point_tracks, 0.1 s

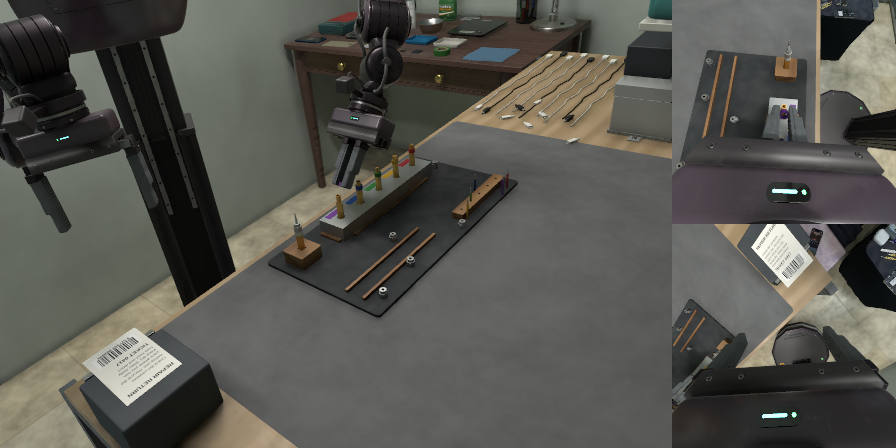R -303 -19 695, 24 88 42, -96 27 -1, 110. L 13 -77 931, -32 95 3, -75 -27 61, 11. Base. Camera 539, -13 -83 -54
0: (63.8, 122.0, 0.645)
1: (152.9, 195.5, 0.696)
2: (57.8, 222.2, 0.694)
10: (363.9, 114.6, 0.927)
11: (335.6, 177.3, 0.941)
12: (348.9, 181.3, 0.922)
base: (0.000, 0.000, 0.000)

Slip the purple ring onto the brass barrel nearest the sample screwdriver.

0: (63.7, 122.1, 0.645)
1: (152.9, 195.6, 0.695)
2: (57.8, 222.3, 0.694)
10: (362.1, 117.2, 0.926)
11: (336.1, 180.8, 0.936)
12: (344.7, 183.3, 0.924)
base: (0.000, 0.000, -0.001)
